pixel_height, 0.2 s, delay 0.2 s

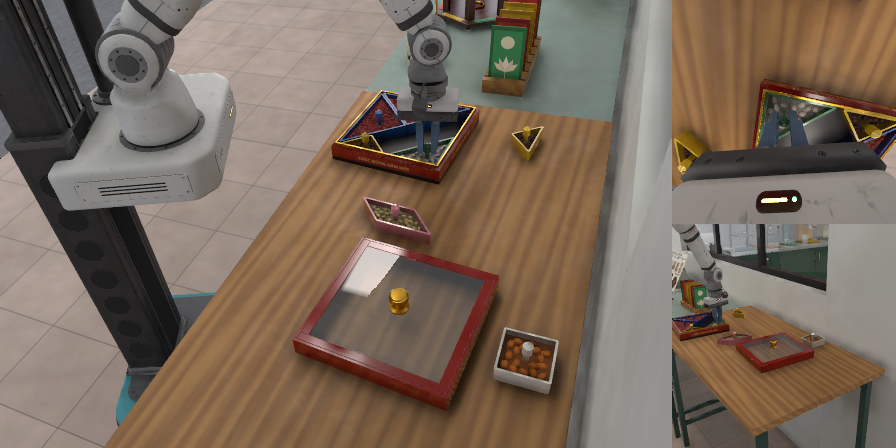R 118 686 981, 0 100 0, -98 0 19, 14. Camera 741, -6 66 74, 100 9 0

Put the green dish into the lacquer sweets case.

R426146054500500500511
